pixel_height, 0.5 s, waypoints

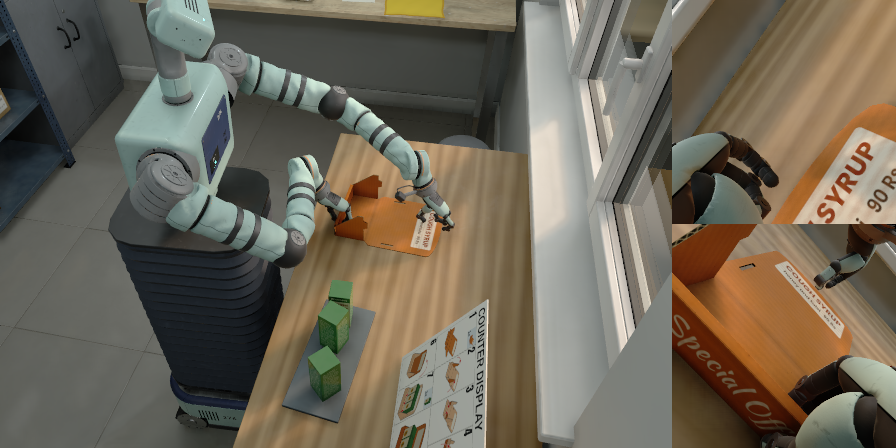R -18 1147 1132, -4 100 2, 96 5 -28, 4, tips 13 36 103, 18 53 104, 3 54 104. L 249 1144 1104, -9 99 5, -88 -11 46, 31, tips 12 -9 91, 13 -69 91, 5 -37 62. Base. Camera 1161, -1 71 70, 100 2 0

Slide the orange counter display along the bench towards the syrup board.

R336222009500500501496t501517492i500491498m501495499 L433230012500505500501t500500500i499500500m500500500 B500500500
